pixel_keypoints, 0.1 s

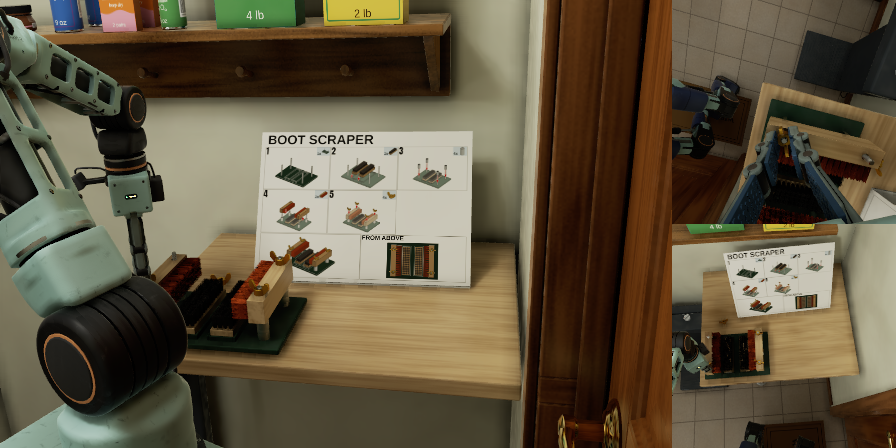R -319 86 1182, 5 94 34, -31 -31 90, 16. Base. Camera 1414, -5 -94 -35

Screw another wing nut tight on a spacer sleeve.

R298474500305581502312571497
